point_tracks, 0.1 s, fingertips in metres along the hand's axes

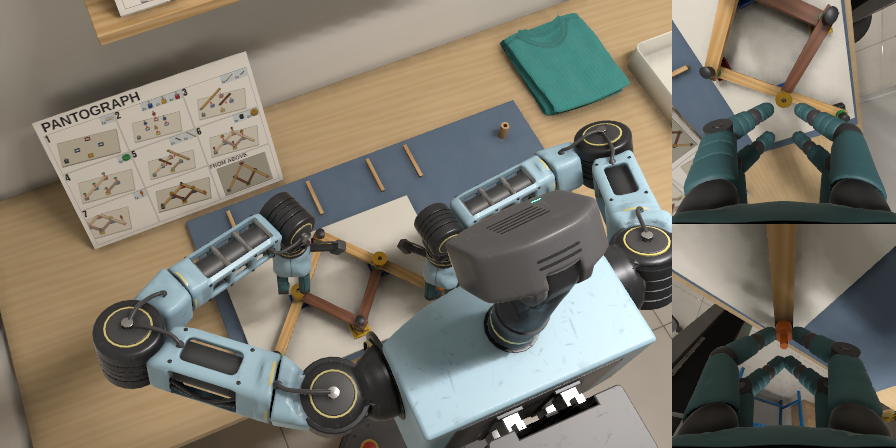R 216 124 1429, 20 52 83, 46 -80 39, 13, tips 19 -14 130, 19 14 131, -19 6 130, -19 -5 130. L -73 91 1361, 1 44 90, 2 90 -44, 20, tips 18 18 131, 19 -18 131, -19 -18 131, -19 18 132. Base. Camera 2242, -1 -44 -90
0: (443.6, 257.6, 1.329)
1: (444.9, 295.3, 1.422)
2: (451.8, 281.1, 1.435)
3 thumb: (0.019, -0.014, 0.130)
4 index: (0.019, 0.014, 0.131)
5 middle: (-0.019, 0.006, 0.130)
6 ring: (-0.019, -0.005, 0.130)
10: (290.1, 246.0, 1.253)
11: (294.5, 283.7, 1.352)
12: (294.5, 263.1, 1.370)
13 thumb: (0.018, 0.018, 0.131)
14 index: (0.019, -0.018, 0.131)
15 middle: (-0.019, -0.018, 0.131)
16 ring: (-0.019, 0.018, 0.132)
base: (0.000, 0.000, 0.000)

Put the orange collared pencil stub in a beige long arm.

0: (443.5, 257.5, 1.328)
1: (446.1, 292.5, 1.424)
2: (450.4, 283.7, 1.432)
3 thumb: (0.018, -0.014, 0.130)
4 index: (0.019, 0.013, 0.131)
5 middle: (-0.019, 0.007, 0.130)
6 ring: (-0.019, -0.004, 0.130)
10: (284.6, 248.1, 1.248)
11: (289.4, 285.7, 1.347)
12: (289.5, 265.2, 1.365)
13 thumb: (0.018, 0.019, 0.131)
15 middle: (-0.019, -0.019, 0.131)
